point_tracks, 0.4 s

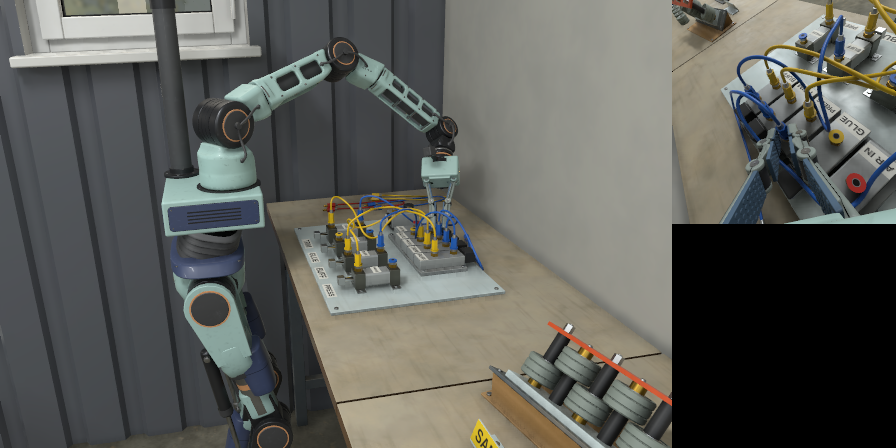R 263 -3 1568, -10 89 -44, -96 3 27, 13. Base. Camera 1454, -3 -94 -33
0: (439.5, 181.0, 1.621)
1: (445.1, 221.5, 1.564)
2: (431.8, 221.9, 1.572)
base: (0.000, 0.000, 0.000)

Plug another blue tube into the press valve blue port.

0: (439.7, 181.1, 1.623)
1: (448.1, 221.3, 1.563)
2: (429.5, 221.9, 1.575)
